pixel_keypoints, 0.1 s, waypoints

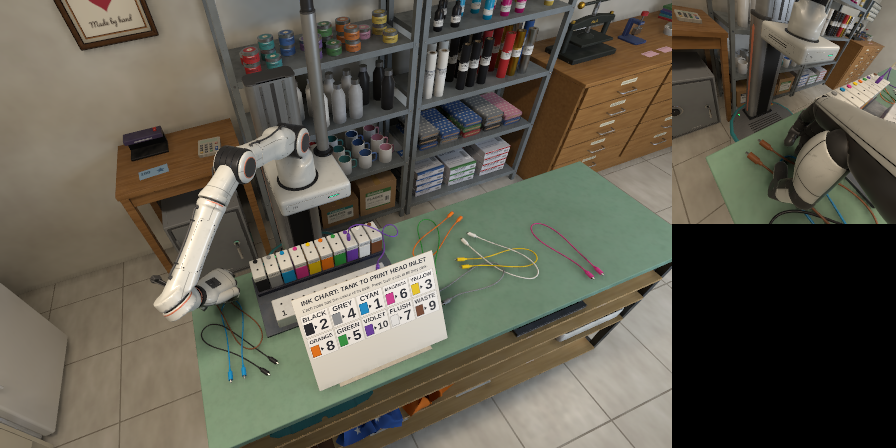R -399 242 1259, -18 53 83, 60 -61 52, 17, tips 24 40 154, 24 94 156, 9 61 105, -14 57 94, -31 55 84. Base. Camera 1960, -7 -68 -73

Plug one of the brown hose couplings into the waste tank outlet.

R377585504375614501385599505t500501500i500500500m500500500r500500500l500500499 B500499500
